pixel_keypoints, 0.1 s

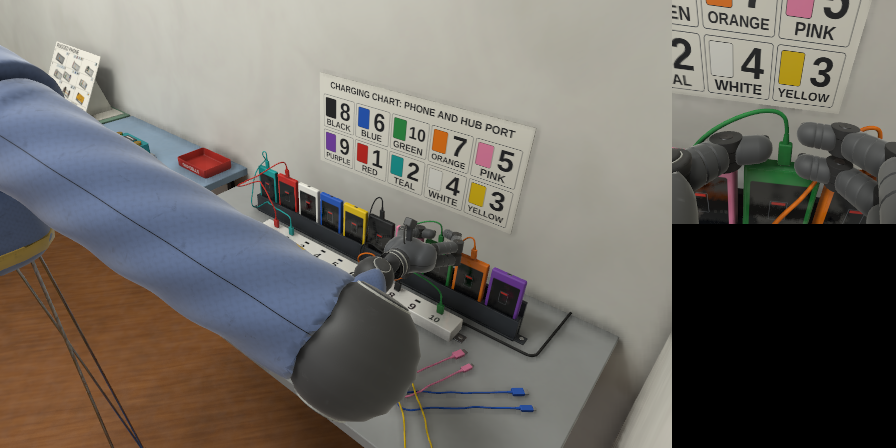R 239 27 1125, 64 -28 72, 77 30 -56, 19, tips 0 -21 159, 15 20 160, -15 20 160. Base. Camera 1661, 1 -84 -54

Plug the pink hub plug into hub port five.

R574543495592513497610522493t500496500i500504500m500505500 B500500500
